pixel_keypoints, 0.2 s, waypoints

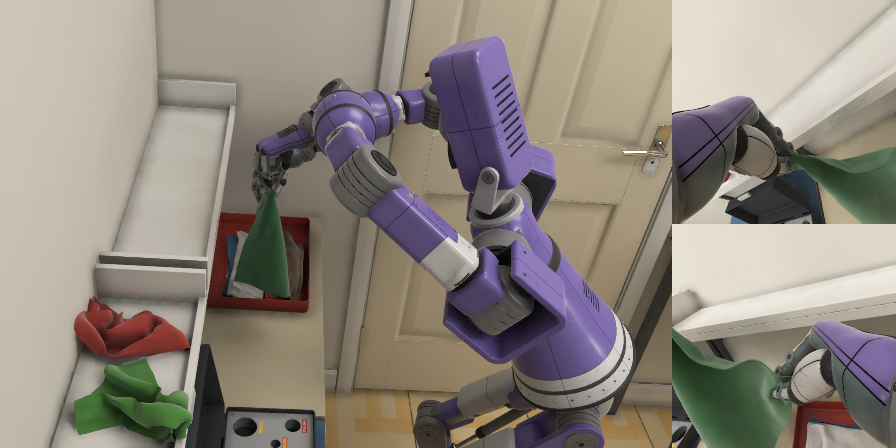R -155 -53 1764, -15 96 -23, -99 -16 -2, 0, tips 14 39 125, 24 48 125, 5 50 127, -10 43 56. L -136 -77 1587, -21 91 34, 94 9 33, 0, tips 15 -41 125, 25 -49 125, 6 -49 126, -10 -43 56. Base. Camera 1305, 9 -80 -59

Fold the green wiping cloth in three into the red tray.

R443367495436446507428443507t503522492i497491496m500488493r500500500 L446355504437438509428436510t502480492i496509496m499508496r500501501 B500500500
